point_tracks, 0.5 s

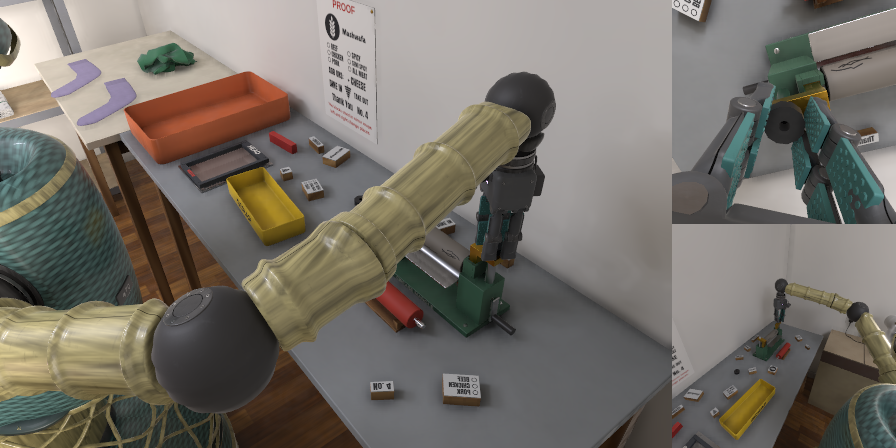R 252 28 823, 6 78 62, -4 -62 79, 27. Camera 722, -6 -79 -61
0: (505.8, 176.6, 0.749)
1: (499.0, 250.3, 0.805)
2: (490.6, 231.2, 0.842)

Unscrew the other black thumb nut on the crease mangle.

0: (505.8, 178.1, 0.746)
1: (508.7, 252.5, 0.800)
2: (481.3, 232.0, 0.842)
